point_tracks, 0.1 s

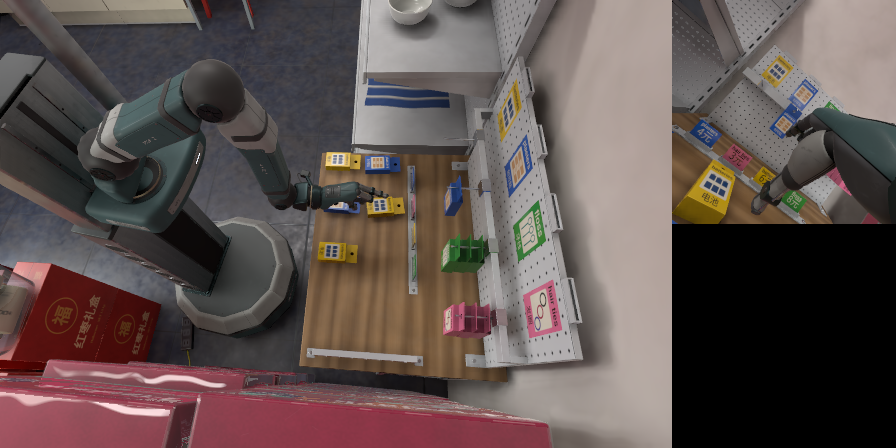R 89 -62 957, 73 27 62, 68 -25 -69, 68, tips 15 -10 124, 15 103 125, 6 44 74. Base. Camera 981, -7 -41 -91
0: (335.6, 185.8, 0.882)
1: (355.9, 205.1, 0.987)
2: (379.9, 195.7, 0.926)
3: (0.015, -0.010, 0.124)
4: (0.015, 0.103, 0.125)
5: (0.006, 0.044, 0.074)
base: (0.000, 0.000, 0.000)

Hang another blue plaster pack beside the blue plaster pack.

0: (325.6, 183.2, 0.886)
1: (335.7, 201.7, 1.005)
2: (362.7, 196.7, 0.960)
